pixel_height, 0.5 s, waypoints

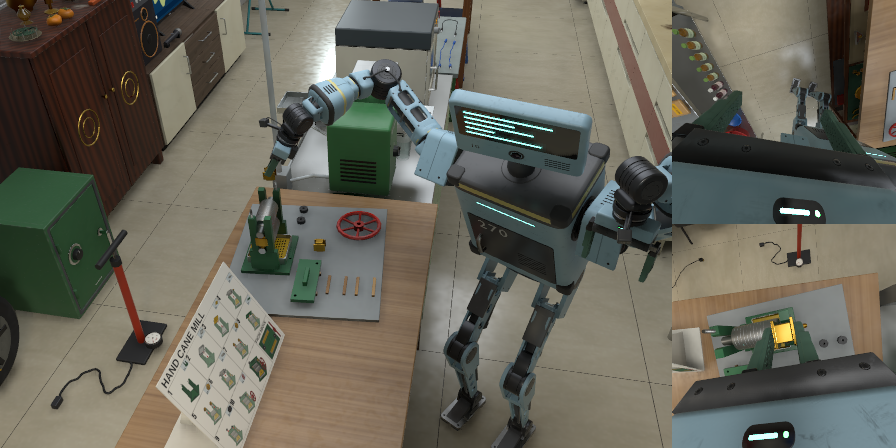R -243 1086 1673, -49 87 5, 10 0 99, 29. L 550 897 988, 0 100 0, -76 0 65, 110. Base. Camera 1390, -2 62 79, 100 3 0

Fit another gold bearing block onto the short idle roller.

R268175278500500501490 L614262494
